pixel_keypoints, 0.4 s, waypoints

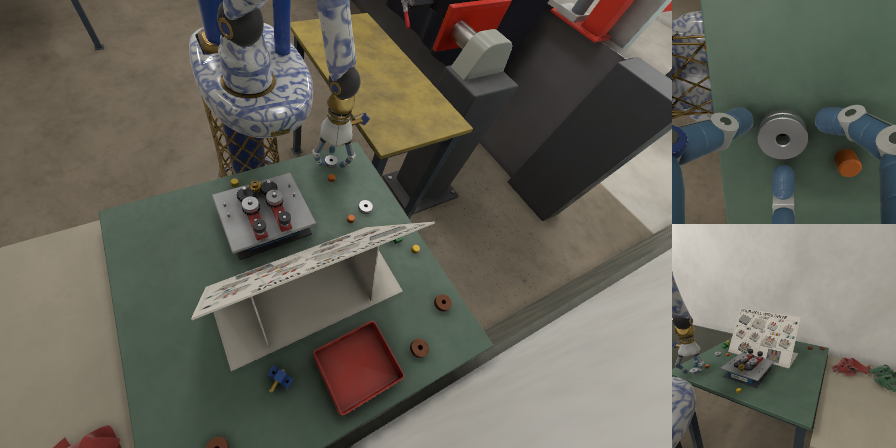R -11 -196 942, -12 52 85, 0 85 -52, 52, tips 0 -34 146, 29 17 146, -29 17 146. Base. Camera 725, 12 -51 -85

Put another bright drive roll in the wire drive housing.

R499357510495393505495415513t500507500i493495499m507497500 B500500500
